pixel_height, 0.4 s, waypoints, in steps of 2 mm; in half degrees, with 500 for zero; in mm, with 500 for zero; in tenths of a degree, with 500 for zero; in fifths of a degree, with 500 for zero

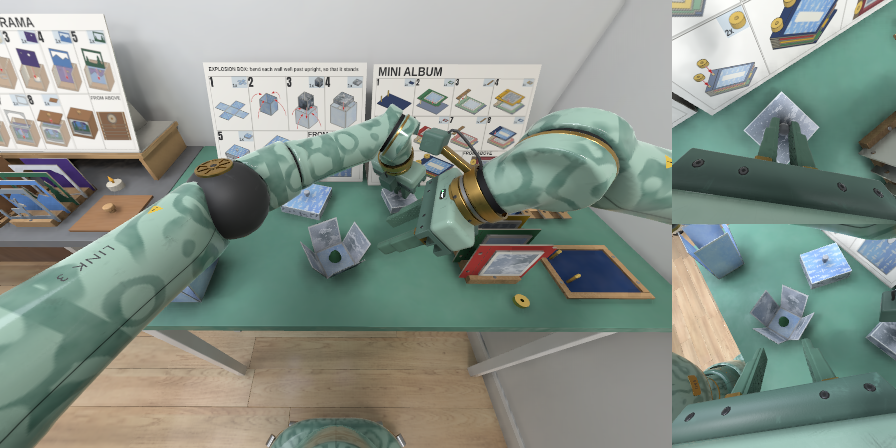R 91 285 231, -57 79 23, 37 0 93, 50. L 169 376 443, 34 89 31, 68 -1 -73, 15. Base. Head 0 49. Camera 1262, 0 75 66, 100 0 0

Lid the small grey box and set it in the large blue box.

R390232489 L382180475493492486485 B500500500 E499500
